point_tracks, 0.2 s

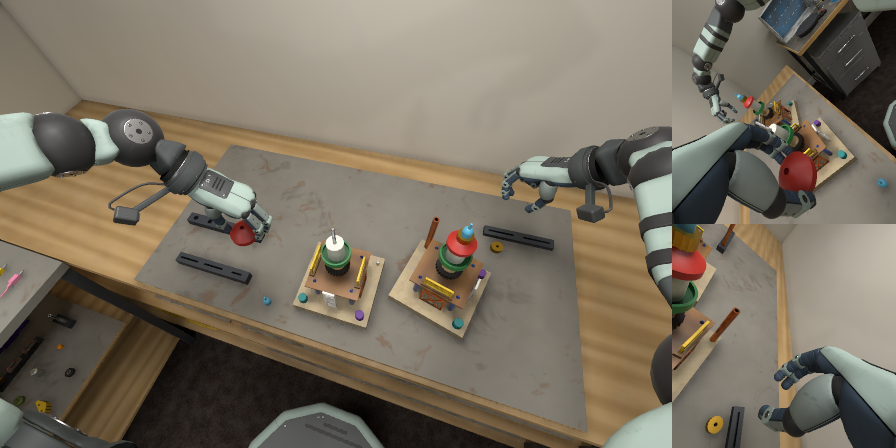R 342 -43 583, 6 56 83, -61 -64 47, 30, tips 13 19 104, 20 62 105, 5 62 105, -8 34 55. L -150 11 519, 7 55 83, -98 -11 16, 42, tips 13 -9 104, 20 -63 105, 5 -63 105, -8 -36 46. Base. Camera 675, -7 -55 -83
0: (552.5, 151.5, 0.483)
1: (531.4, 208.0, 0.571)
2: (507.3, 191.6, 0.595)
3: (0.013, 0.019, 0.104)
4: (0.020, 0.062, 0.105)
5: (0.005, 0.062, 0.105)
6: (-0.008, 0.034, 0.055)
10: (215.9, 181.5, 0.419)
11: (226.9, 227.3, 0.524)
12: (261.8, 231.7, 0.514)
13: (0.013, -0.009, 0.104)
14: (0.020, -0.063, 0.105)
15: (0.005, -0.063, 0.105)
16: (-0.008, -0.036, 0.046)
base: (0.000, 0.000, 0.000)

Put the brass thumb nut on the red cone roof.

0: (547.0, 171.9, 0.519)
1: (529.3, 222.3, 0.606)
2: (505.0, 205.2, 0.631)
3: (0.013, 0.016, 0.105)
5: (0.005, 0.063, 0.105)
10: (215.7, 181.6, 0.419)
11: (230.9, 228.0, 0.523)
12: (257.4, 231.3, 0.515)
13: (0.014, -0.023, 0.103)
14: (0.020, -0.058, 0.105)
15: (0.005, -0.057, 0.103)
16: (-0.008, -0.037, 0.046)
